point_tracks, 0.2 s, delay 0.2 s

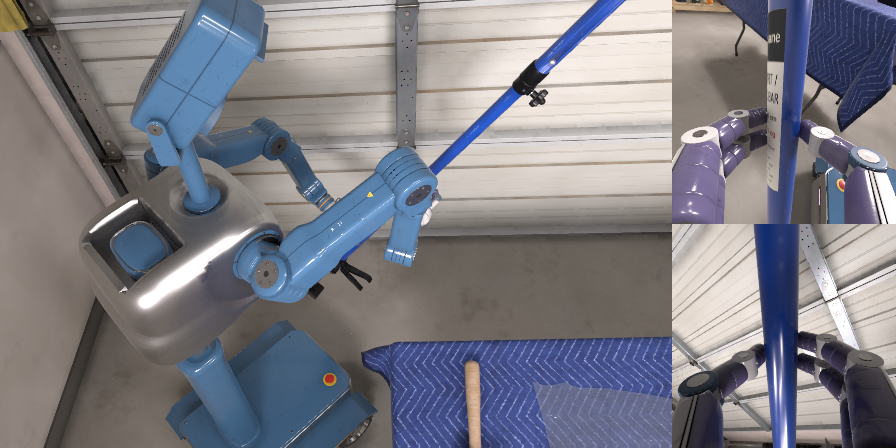R 233 -120 1533, 32 -78 53, -88 -45 -13, 23, tips 0 -23 146, 12 18 146, -12 17 146. L 79 45 1884, 71 70 -8, -62 56 -55, 24, tips 0 20 145, 12 -20 146, -12 -20 146. Camera 2216, -9 -61 -78
0: (411.6, 212.7, 1.469)
1: (430.0, 181.3, 1.536)
2: (416.0, 173.8, 1.530)
3: (0.000, -0.023, 0.146)
4: (0.012, 0.018, 0.146)
5: (-0.012, 0.017, 0.146)
10: (333.4, 210.9, 1.893)
11: (355.3, 240.7, 1.872)
12: (363.4, 232.9, 1.895)
13: (0.000, 0.020, 0.145)
14: (0.012, -0.020, 0.146)
15: (-0.012, -0.020, 0.146)

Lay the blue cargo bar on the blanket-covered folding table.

0: (407.1, 224.1, 1.486)
1: (428.0, 194.3, 1.550)
2: (420.3, 187.7, 1.544)
3: (0.000, 0.003, 0.135)
4: (0.012, 0.005, 0.142)
5: (-0.012, 0.006, 0.142)
10: (326.7, 200.3, 1.892)
11: (343.2, 233.2, 1.885)
12: (349.3, 229.2, 1.901)
13: (0.000, 0.000, 0.137)
14: (0.012, -0.004, 0.140)
15: (-0.012, -0.004, 0.140)
